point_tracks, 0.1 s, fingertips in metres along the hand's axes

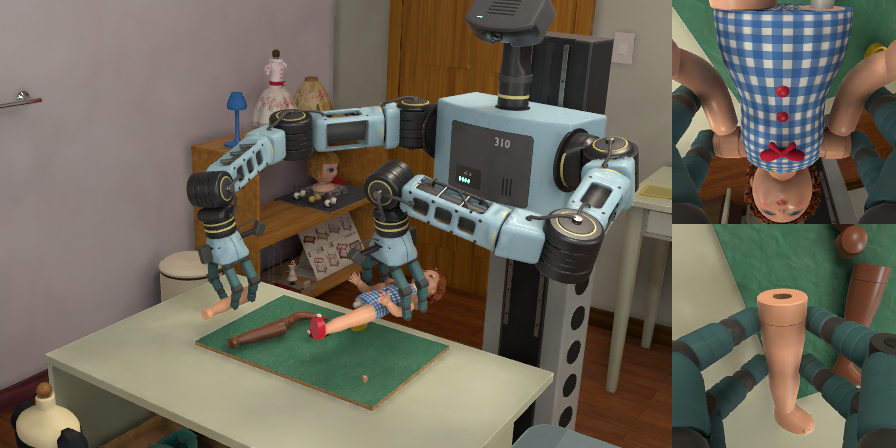R -188 139 1625, 18 92 36, 61 18 -77, 22, tips 18 -19 130, 19 18 130, -19 16 130, -19 -17 130. L 105 128 1518, 7 88 47, -56 -36 74, 95, tips 19 55 131, 19 -57 131, -19 -54 131, -19 53 131. Base. Camera 733, 2 -95 -32
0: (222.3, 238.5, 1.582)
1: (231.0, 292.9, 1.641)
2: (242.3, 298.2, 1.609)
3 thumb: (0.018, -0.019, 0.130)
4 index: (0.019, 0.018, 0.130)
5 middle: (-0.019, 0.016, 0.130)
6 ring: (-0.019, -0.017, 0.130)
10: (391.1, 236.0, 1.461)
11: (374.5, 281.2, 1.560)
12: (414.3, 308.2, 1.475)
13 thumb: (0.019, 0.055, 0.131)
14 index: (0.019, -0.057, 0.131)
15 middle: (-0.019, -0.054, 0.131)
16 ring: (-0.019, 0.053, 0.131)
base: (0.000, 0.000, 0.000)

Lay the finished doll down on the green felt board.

0: (216.8, 228.5, 1.589)
1: (239.5, 282.2, 1.637)
2: (244.9, 284.6, 1.614)
3 thumb: (0.019, 0.007, 0.117)
4 index: (0.019, -0.022, 0.105)
5 middle: (-0.019, -0.023, 0.104)
6 ring: (-0.019, 0.023, 0.104)
10: (391.2, 235.5, 1.461)
11: (377.0, 282.5, 1.555)
12: (411.6, 306.0, 1.480)
13 thumb: (0.019, 0.020, 0.130)
14 index: (0.019, -0.002, 0.124)
15 middle: (-0.020, 0.000, 0.123)
16 ring: (-0.019, 0.000, 0.122)
